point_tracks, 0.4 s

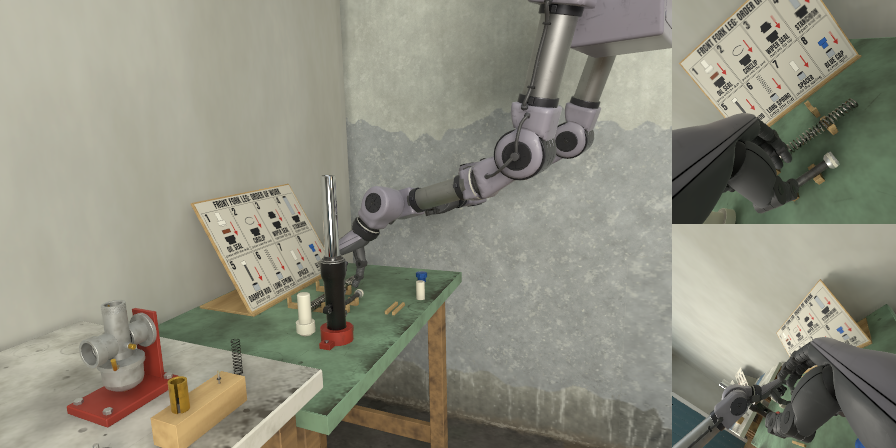R 263 -69 1347, -29 19 -94, -95 0 30, 44, tips 15 17 124, 23 76 126, 5 76 125, -11 40 66, -27 37 60. L 29 140 1182, 5 98 18, 88 4 -47, 22, tips 16 -28 123, 22 -65 124, 5 -65 124, -11 -40 65, -27 -38 59. Base. Camera 415, -6 -98 -18
0: (434.7, 192.3, 1.460)
1: (442.1, 197.8, 1.338)
2: (418.7, 198.1, 1.357)
3: (0.015, 0.017, 0.124)
4: (0.023, 0.076, 0.126)
5: (0.005, 0.076, 0.125)
6: (-0.011, 0.040, 0.066)
7: (-0.027, 0.037, 0.060)
10: (344.4, 232.3, 1.160)
11: (354.7, 281.6, 1.172)
12: (339.2, 280.0, 1.192)
13: (0.016, -0.028, 0.123)
14: (0.022, -0.065, 0.124)
15: (0.005, -0.065, 0.124)
16: (-0.011, -0.040, 0.065)
17: (-0.027, -0.038, 0.059)
base: (0.000, 0.000, 0.000)

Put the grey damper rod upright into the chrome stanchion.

5: (0.005, 0.076, 0.126)
6: (-0.012, 0.040, 0.065)
7: (-0.027, 0.037, 0.059)
10: (344.5, 233.8, 1.161)
11: (356.5, 283.2, 1.170)
12: (337.8, 281.2, 1.194)
13: (0.015, -0.024, 0.125)
14: (0.022, -0.070, 0.126)
15: (0.005, -0.070, 0.125)
16: (-0.011, -0.040, 0.066)
